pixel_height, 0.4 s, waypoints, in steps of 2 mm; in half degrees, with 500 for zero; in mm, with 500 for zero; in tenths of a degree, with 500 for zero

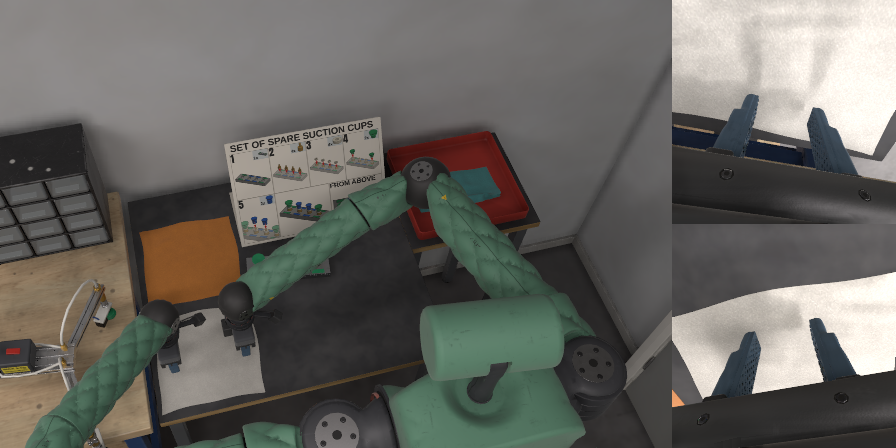R -166 1712 815, 0 100 -1, 26 -1 -97, 47. L -336 1717 770, 1 100 0, 26 0 -96, 47. Base. Camera 2602, 3 82 57, 100 -4 0

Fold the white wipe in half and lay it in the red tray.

R243345432501499500500 L172360432500500500500 B500500500
